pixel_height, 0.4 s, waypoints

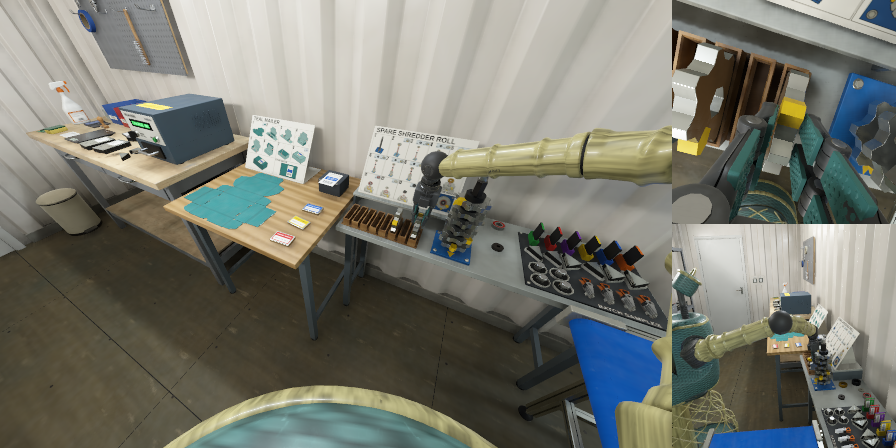R 325 542 680, 6 99 12, 88 0 -47, 23. Base. Camera 615, 0 65 76, 100 0 0

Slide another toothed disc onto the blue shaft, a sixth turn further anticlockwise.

R420214084500500500477 B500500500
